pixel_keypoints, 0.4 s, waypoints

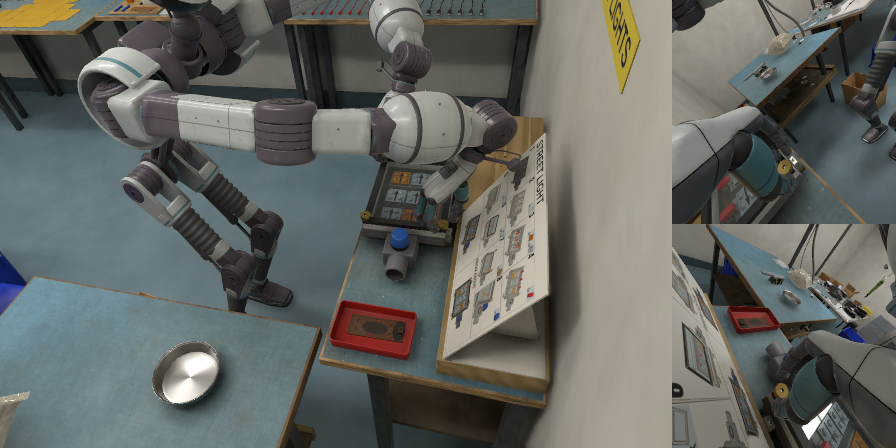R 255 -9 1162, 12 69 72, -94 31 -15, 31, tips 21 32 153, 34 84 155, 9 83 155. L 138 -210 1379, 12 69 72, 58 -63 51, 31, tips 21 -33 153, 34 -84 154, 9 -84 154. Base. Camera 1769, -12 -69 -71

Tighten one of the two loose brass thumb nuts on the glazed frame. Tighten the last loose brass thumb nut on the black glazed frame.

R607438501616489501594500500t500499500i500500500m501501499 L545336500553381502543398498t500500500i500499500m500500500 B500500500
